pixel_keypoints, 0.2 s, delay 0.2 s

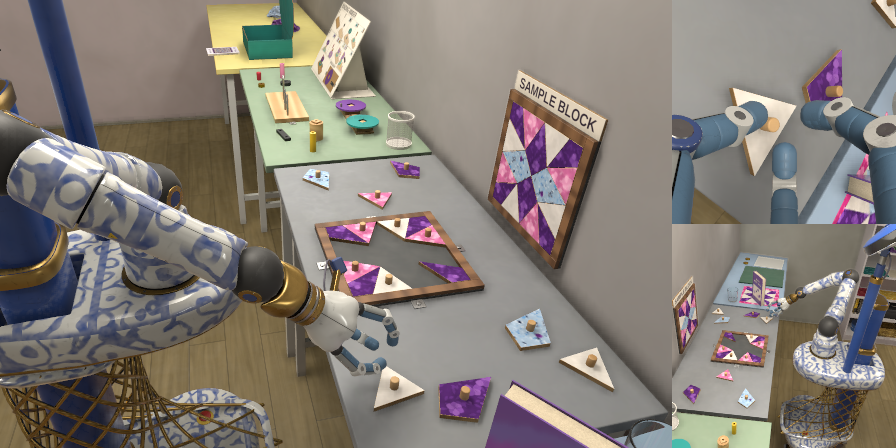R 68 195 812, 69 51 51, 52 13 -84, 27, tips 0 -21 147, 19 11 146, -18 11 147. Base. Camera 685, 2 -84 -55

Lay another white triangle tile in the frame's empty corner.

R487662496533701494549718493t500500500i500500500m499500500
